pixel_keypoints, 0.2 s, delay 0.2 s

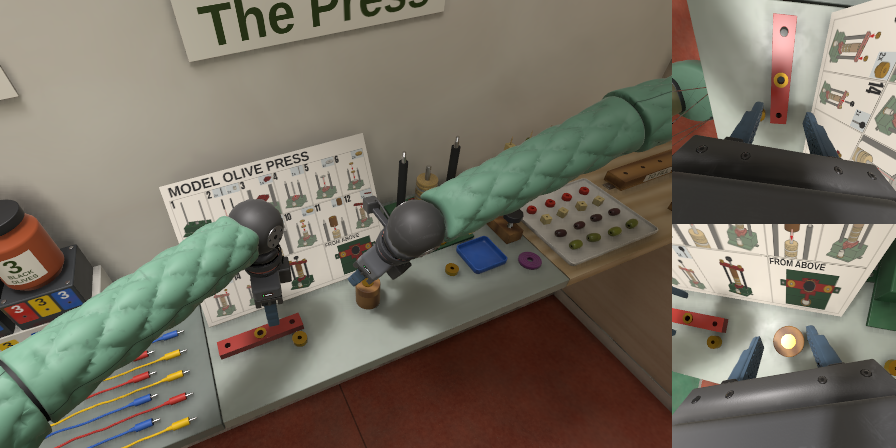R 60 90 810, -30 40 87, 71 -52 48, 61. L -124 156 784, 1 73 69, -23 -67 71, 57. Base. Camera 725, -6 -72 -69

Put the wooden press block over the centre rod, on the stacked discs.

R556537502515585502543550502 L406588507415624505424670507 B500500500
